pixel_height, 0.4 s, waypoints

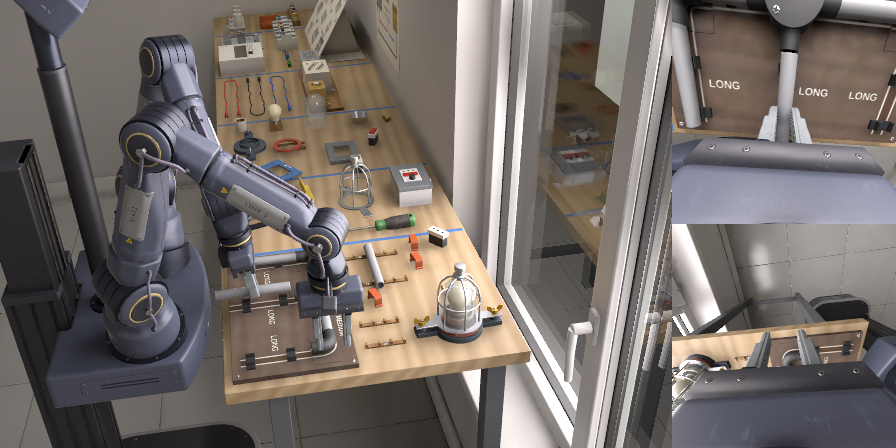R -55 892 1073, 0 100 0, -99 0 -12, 38. L -230 965 1342, 15 99 3, 14 0 -99, 18. Base. Camera 1023, -3 52 85, 100 6 0

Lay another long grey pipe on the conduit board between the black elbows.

R332339132 L253290051500500500482 B500500500
